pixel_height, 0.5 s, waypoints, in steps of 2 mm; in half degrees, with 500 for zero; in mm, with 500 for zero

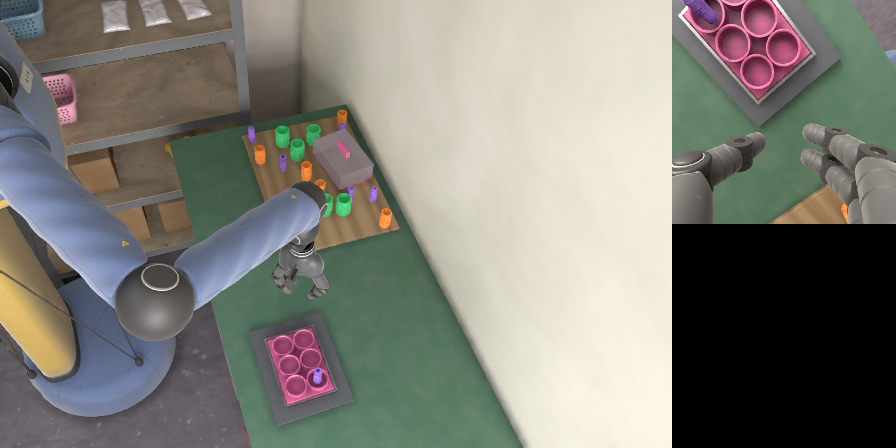R -16 1374 796, 0 100 0, -91 0 41, 39, tips 0 -32 177, 15 30 178, -15 31 178. Camera 2363, 4 81 59, 100 -5 0

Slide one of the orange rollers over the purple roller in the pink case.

R285225494501501501499t500500500i500500500m500499500
